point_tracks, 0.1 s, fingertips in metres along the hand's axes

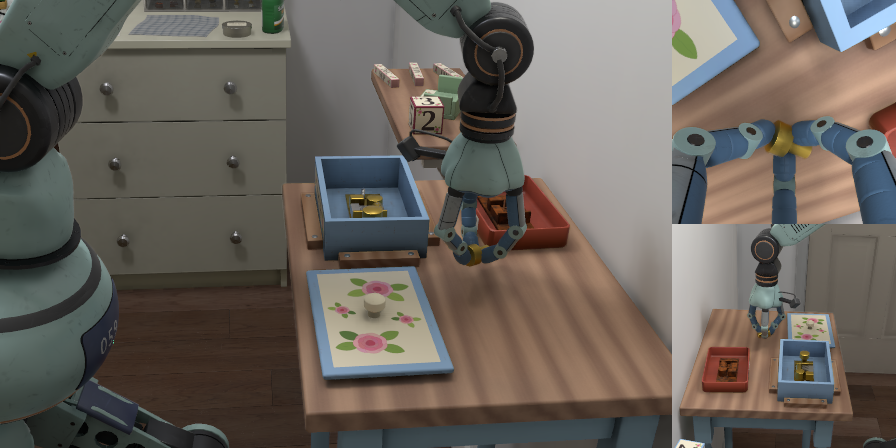R 165 32 1011, -2 89 46, 82 -25 52, 13, tips 0 -16 144, 12 7 144, -12 7 143. Base. Camera 541, 2 -88 -47
0: (482.7, 156.9, 0.956)
1: (462.8, 253.6, 1.003)
2: (483.3, 246.1, 1.020)
3 thumb: (0.000, -0.016, 0.144)
4 index: (0.012, 0.007, 0.144)
5 middle: (-0.012, 0.007, 0.143)
base: (0.000, 0.000, 0.000)

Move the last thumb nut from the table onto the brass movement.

0: (492.2, 162.6, 0.943)
1: (474.4, 262.3, 0.986)
2: (489.1, 250.8, 1.010)
3 thumb: (0.000, 0.009, 0.128)
4 index: (-0.017, -0.010, 0.120)
5 middle: (0.017, -0.010, 0.119)
